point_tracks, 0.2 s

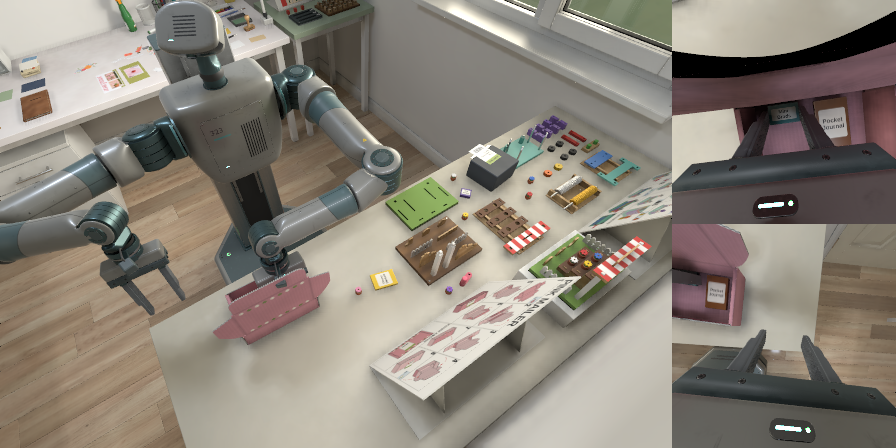R -424 194 882, 18 75 63, -87 42 -25, 66. L -115 230 990, 19 75 63, -87 42 -24, 55. Base. Camera 941, -6 -60 -80
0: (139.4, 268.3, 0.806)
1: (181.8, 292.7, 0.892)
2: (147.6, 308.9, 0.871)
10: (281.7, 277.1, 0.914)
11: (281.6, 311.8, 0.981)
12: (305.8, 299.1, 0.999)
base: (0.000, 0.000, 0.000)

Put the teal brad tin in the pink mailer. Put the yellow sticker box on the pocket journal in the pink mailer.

10: (281.7, 276.8, 0.915)
11: (279.1, 312.8, 0.979)
12: (308.1, 297.5, 1.001)
